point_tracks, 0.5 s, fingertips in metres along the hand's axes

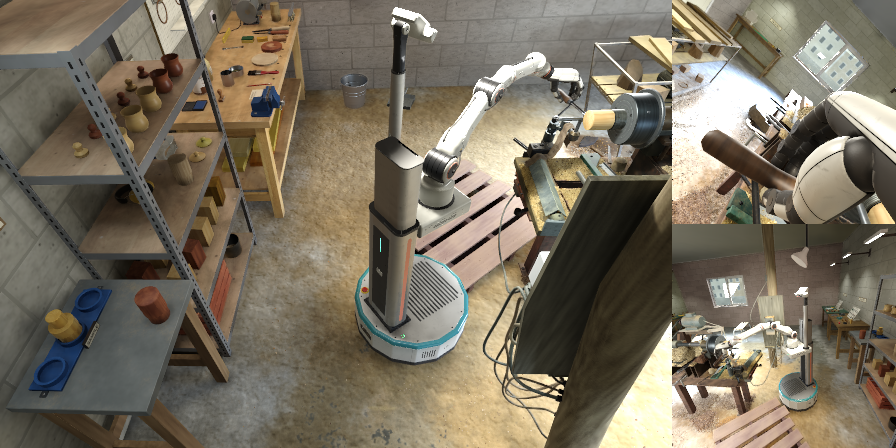R 1146 -633 2040, 44 66 61, 89 -37 -25, 26, tips 21 38 177, 30 86 178, 6 85 177, -18 82 172, -39 84 155. Base. Camera 1387, -5 -69 -72
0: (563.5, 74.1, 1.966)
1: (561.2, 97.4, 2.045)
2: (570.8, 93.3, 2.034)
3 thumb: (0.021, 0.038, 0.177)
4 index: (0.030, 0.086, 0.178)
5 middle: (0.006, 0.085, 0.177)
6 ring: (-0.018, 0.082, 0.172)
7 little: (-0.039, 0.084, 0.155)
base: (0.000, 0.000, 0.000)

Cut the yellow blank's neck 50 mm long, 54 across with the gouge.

0: (562.6, 77.6, 1.976)
1: (561.8, 100.1, 2.053)
2: (568.2, 97.3, 2.046)
3 thumb: (0.020, 0.065, 0.169)
4 index: (0.029, 0.072, 0.173)
5 middle: (0.006, 0.076, 0.172)
6 ring: (-0.017, 0.078, 0.171)
